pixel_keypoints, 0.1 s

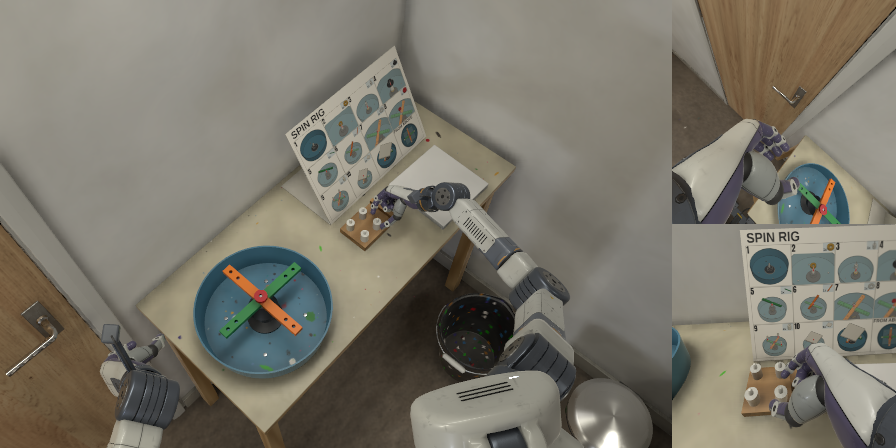R 113 -17 1656, -54 65 53, -46 -76 46, 21, tips 15 22 124, 15 72 125, 6 44 74, -10 40 66, -21 40 60. L -327 207 1078, 17 -31 94, 89 -35 -28, 40, tips 15 -19 124, 21 -74 125, 4 -75 125, -12 -75 122, -28 -77 109. Camera 1470, 0 -52 -85

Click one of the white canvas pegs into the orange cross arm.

R568448510544501511538487509t500506500i500496500m500500500r500500500l500500500 L274735500323672500297685499t500500500i500501500l500500500
